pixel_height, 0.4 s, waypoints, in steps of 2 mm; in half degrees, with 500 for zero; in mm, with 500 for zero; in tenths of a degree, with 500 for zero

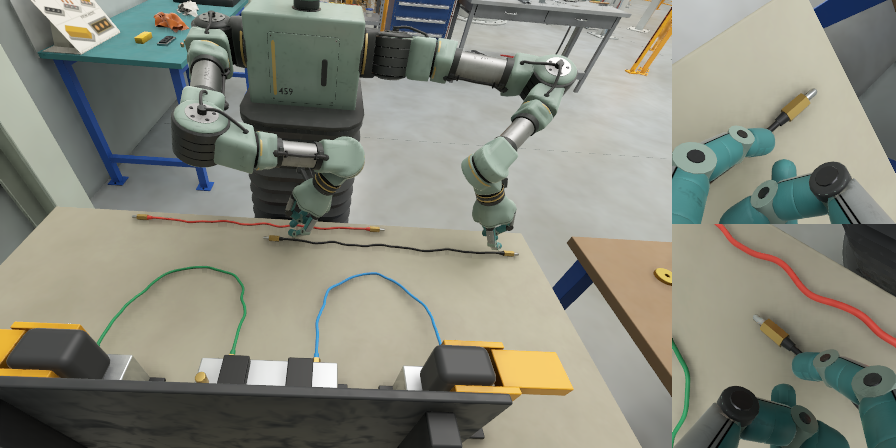R -71 576 589, -50 86 0, 86 50 -1, 24, tips 0 29 103, 13 7 146, -14 8 146. L 462 577 579, 50 87 -3, 87 -50 -5, 24, tips 0 -28 102, 14 -8 147, -13 -8 146. Base. Camera 1484, 5 69 72, 100 -7 0

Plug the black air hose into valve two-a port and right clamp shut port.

R280236432500501500499t500500500i500500500m500501501 L503250433500497500501t500500499i500500500m500500500 B500500500
